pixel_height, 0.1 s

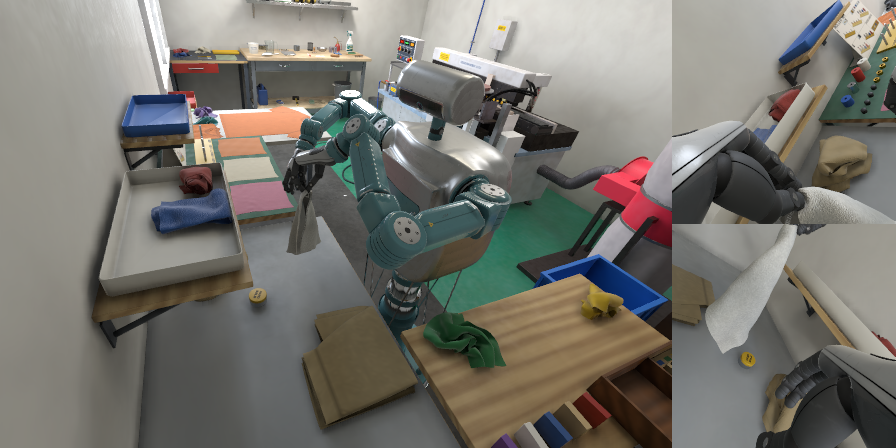R -103 598 1012, -7 99 -12, -46 -14 -88, 40, tips 15 20 124, 21 74 125, 4 74 125. L -54 443 761, -18 98 3, 98 18 -13, 0, tips 16 -36 125, 21 -49 125, 7 -48 124. Base. Camera 860, 4 59 80, 100 -7 0

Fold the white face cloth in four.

Rt500499500i500500500m500500500 L303186417500500500500t503466484i497522488m498509494 B500500500
